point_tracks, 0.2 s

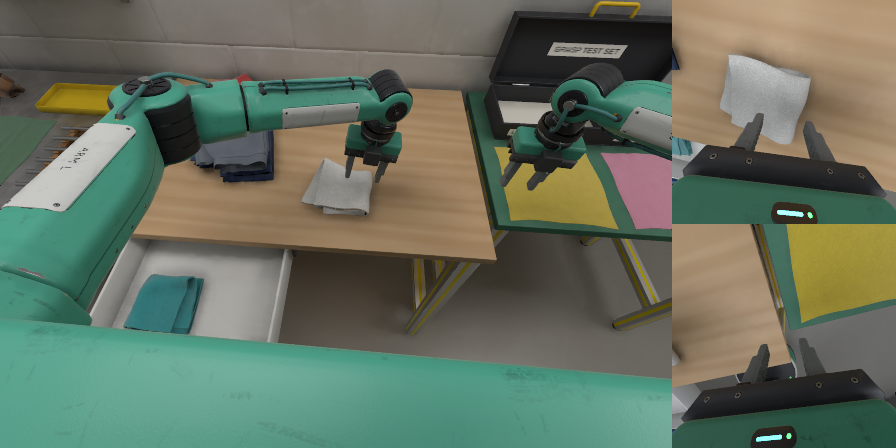R 382 -89 662, -1 54 84, 99 15 -8, 44. L 63 -116 740, -14 53 84, 99 15 7, 59. Base. Head 5 57. Camera 1440, 0 -54 -84
0: (551.4, 136.6, 0.561)
1: (501.8, 178.6, 0.665)
2: (533.7, 182.8, 0.660)
10: (374.6, 134.1, 0.639)
11: (378.7, 175.9, 0.743)
12: (345.4, 170.5, 0.737)
base: (0.000, 0.000, 0.000)
head: (0.086, 0.996)

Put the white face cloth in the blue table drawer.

0: (562.1, 137.6, 0.559)
1: (510.8, 179.6, 0.662)
2: (542.8, 183.8, 0.657)
10: (380.6, 143.8, 0.659)
11: (382.8, 183.2, 0.764)
12: (349.5, 177.2, 0.756)
